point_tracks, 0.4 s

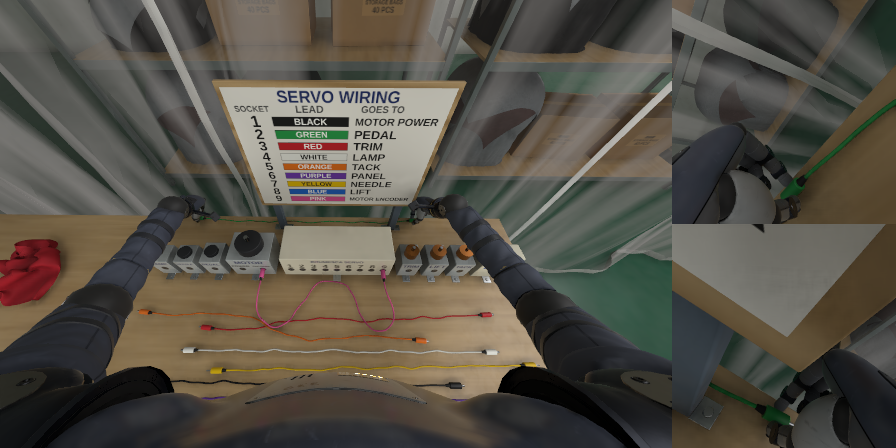R 292 -19 843, -10 59 80, 0 -81 59, 2, tips 15 33 124, 16 58 126, 6 43 74, -10 40 65, -21 39 59. L -518 -26 848, -38 51 77, -1 83 -56, 1, tips 14 -35 125, 16 -60 126, 6 -43 74, -10 -40 66, -21 -40 59. Base. Head 0 54. Camera 698, 0 -58 -81
0: (426.3, 196.3, 0.746)
1: (413.2, 220.4, 0.836)
2: (411.9, 215.7, 0.849)
3: (0.015, 0.033, 0.124)
4: (0.016, 0.058, 0.126)
5: (0.006, 0.043, 0.074)
6: (-0.010, 0.040, 0.065)
7: (-0.021, 0.039, 0.059)
10: (194.8, 197.0, 0.755)
11: (197.2, 218.3, 0.842)
12: (199.2, 213.8, 0.854)
13: (0.014, -0.035, 0.125)
14: (0.016, -0.060, 0.126)
15: (0.006, -0.043, 0.074)
16: (-0.010, -0.040, 0.066)
17: (-0.021, -0.040, 0.059)
base: (0.000, 0.000, 0.000)
head: (0.000, 0.950)

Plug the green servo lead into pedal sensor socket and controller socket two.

0: (431.0, 187.7, 0.715)
1: (416.7, 213.5, 0.805)
2: (415.5, 209.2, 0.817)
3: (0.016, 0.046, 0.120)
4: (0.018, 0.048, 0.121)
5: (0.006, 0.043, 0.069)
6: (-0.010, 0.040, 0.061)
7: (-0.020, 0.039, 0.054)
10: (190.2, 189.0, 0.722)
11: (193.3, 211.9, 0.809)
12: (195.3, 207.5, 0.820)
13: (0.015, -0.040, 0.123)
14: (0.017, -0.055, 0.124)
15: (0.006, -0.043, 0.069)
16: (-0.010, -0.040, 0.060)
17: (-0.021, -0.040, 0.055)
